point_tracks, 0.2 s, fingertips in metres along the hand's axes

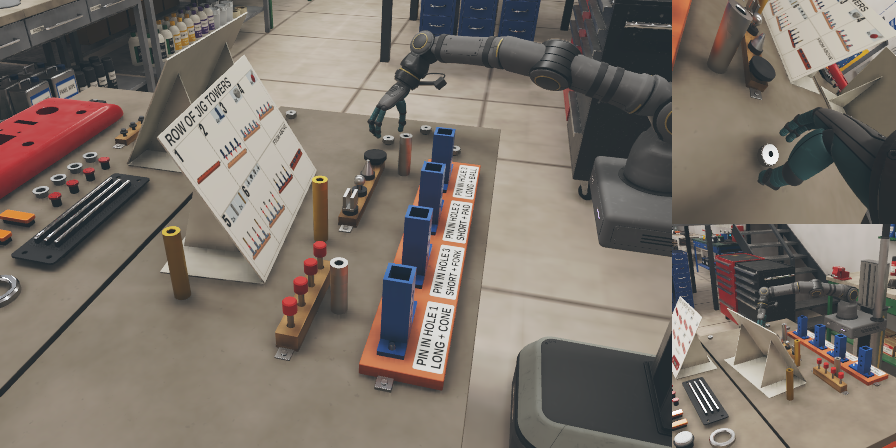R 132 -233 1477, 0 84 54, -87 26 -41, 55, tips 13 6 105, 18 73 106, 4 73 105. Base. Camera 1521, 0 -84 -54
0: (390.6, 82.6, 1.412)
1: (400.7, 126.4, 1.492)
2: (375.4, 132.4, 1.461)
3 thumb: (0.013, 0.006, 0.105)
4 index: (0.018, 0.073, 0.106)
5 middle: (0.004, 0.073, 0.105)
base: (0.000, 0.000, 0.000)

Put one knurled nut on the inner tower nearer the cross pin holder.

0: (390.0, 89.4, 1.420)
1: (396.7, 133.4, 1.496)
2: (378.6, 137.8, 1.474)
3 thumb: (0.013, 0.017, 0.105)
4 index: (0.018, 0.062, 0.106)
5 middle: (0.004, 0.061, 0.105)
